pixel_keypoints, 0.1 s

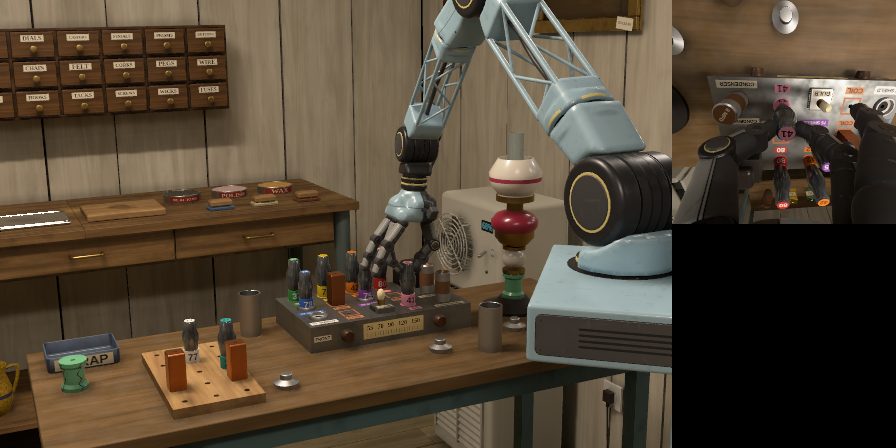R 168 93 1987, -5 98 19, -93 3 -37, 19, tips 0 -20 174, 30 95 176, 0 23 177, -30 95 176. Base. Camera 669, -3 -98 -21

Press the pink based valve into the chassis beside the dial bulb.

R574481500576557498567558501t500538478i500501499m500441459r500500500 B500500500
